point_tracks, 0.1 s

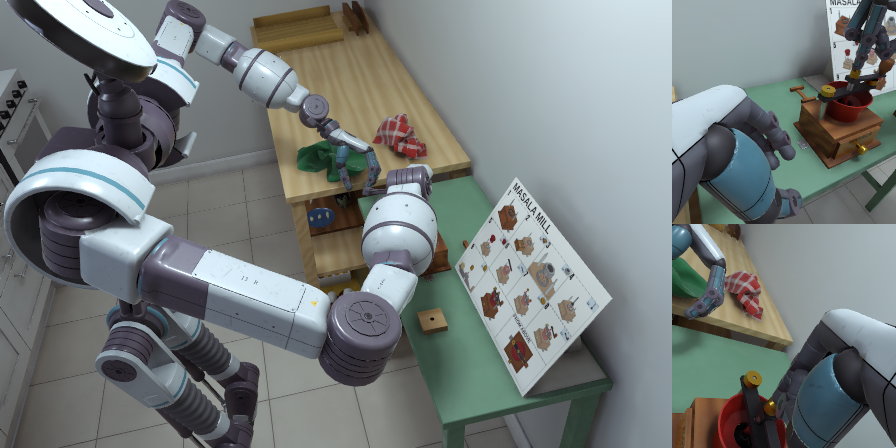R 213 -54 1489, 20 56 80, 28 -82 51, 0, tips 30 55 100, 26 60 154, 8 54 93. L 65 -118 1685, 8 99 8, -99 7 8, 34, tips 21 -31 153, 34 -85 155, 9 -85 154. Base. Camera 1111, -11 -77 -63
0: (413.2, 172.8, 1.392)
1: (416.6, 205.2, 1.484)
2: (418.2, 199.1, 1.494)
3: (0.030, 0.055, 0.100)
4: (0.026, 0.060, 0.154)
5: (0.008, 0.054, 0.093)
10: (354.3, 141.4, 1.676)
11: (348.2, 183.3, 1.687)
12: (366.6, 181.8, 1.682)
13: (0.021, -0.031, 0.153)
14: (0.034, -0.085, 0.155)
15: (0.009, -0.085, 0.154)
base: (0.000, 0.000, 0.000)

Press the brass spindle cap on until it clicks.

0: (413.5, 177.4, 1.401)
1: (416.7, 209.6, 1.492)
2: (418.3, 203.5, 1.502)
10: (354.6, 141.5, 1.676)
11: (348.5, 183.4, 1.688)
12: (366.8, 181.9, 1.683)
